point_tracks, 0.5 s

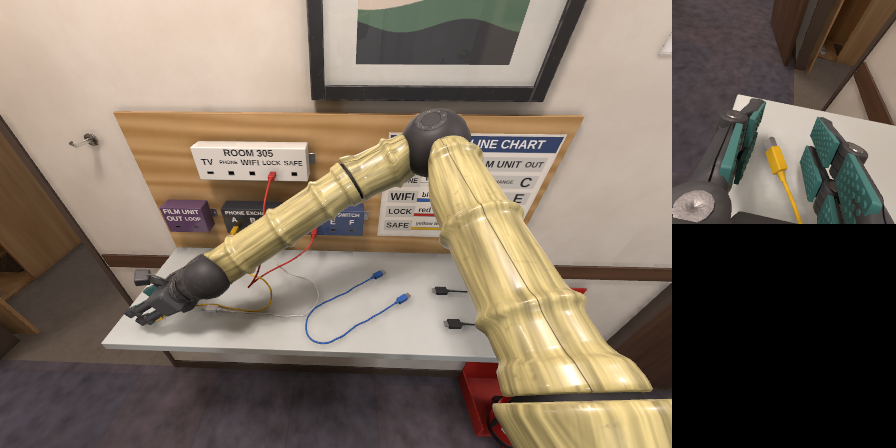R -432 186 605, -82 38 44, 16 -59 79, 46. Head -7 36. Camera 573, 0 -81 -59
0: (175.6, 290.1, 0.553)
1: (135.9, 316.4, 0.579)
2: (156.8, 292.3, 0.632)
head: (-0.129, 0.631)

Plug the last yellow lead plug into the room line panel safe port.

0: (193.7, 304.1, 0.587)
1: (144.5, 323.4, 0.595)
2: (163.0, 299.2, 0.648)
